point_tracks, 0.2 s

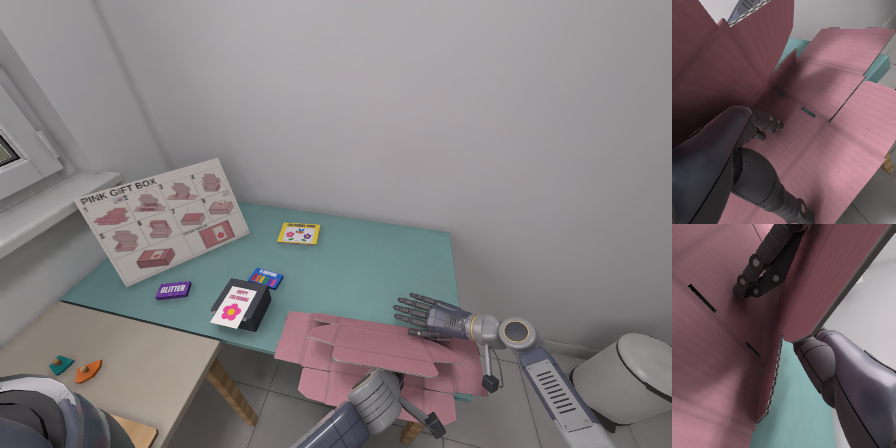R 260 277 735, -1 32 95, -95 -31 10, 27, tips 53 105 74, 27 143 97, 4 151 106, -18 145 97, -40 121 88. L 138 375 641, 3 72 69, -50 61 -62, 96, tips 15 12 123, 21 -106 124, 7 -109 124, -13 -107 122, -28 -104 102. Base. Camera 1447, 0 -75 -66
0: (446.5, 324.6, 0.621)
1: (437.2, 325.9, 0.733)
2: (420.5, 320.0, 0.737)
3: (0.053, 0.105, 0.074)
4: (0.027, 0.143, 0.097)
5: (0.004, 0.151, 0.106)
6: (-0.018, 0.145, 0.097)
7: (-0.040, 0.121, 0.088)
10: (399.1, 360.2, 0.558)
11: (382.6, 403.0, 0.605)
12: (400.4, 356.3, 0.676)
13: (0.015, 0.012, 0.123)
14: (0.021, -0.106, 0.124)
15: (0.007, -0.109, 0.124)
16: (-0.013, -0.107, 0.122)
17: (-0.028, -0.104, 0.102)
base: (0.000, 0.000, 0.000)

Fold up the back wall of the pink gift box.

0: (448.0, 311.2, 0.632)
1: (438.5, 314.2, 0.744)
2: (421.4, 308.1, 0.748)
3: (0.059, 0.103, 0.074)
5: (0.004, 0.153, 0.102)
7: (-0.040, 0.123, 0.085)
10: (398.5, 358.4, 0.568)
11: (381.1, 403.8, 0.607)
12: (398.6, 358.5, 0.684)
15: (0.007, -0.108, 0.126)
